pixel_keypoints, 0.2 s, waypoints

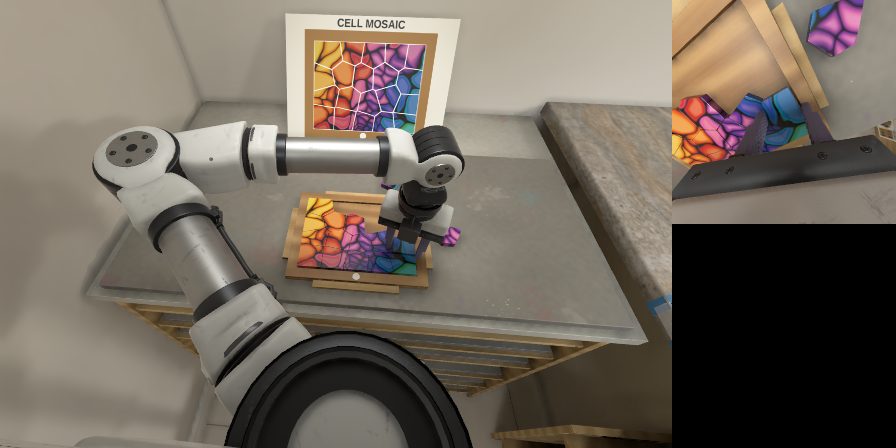R 133 44 586, 0 60 80, 92 31 -23, 49. Base. Head 5 53. Camera 547, 0 -60 -80

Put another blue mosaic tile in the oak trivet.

R580473500549522501586542499 B500500500 E499500
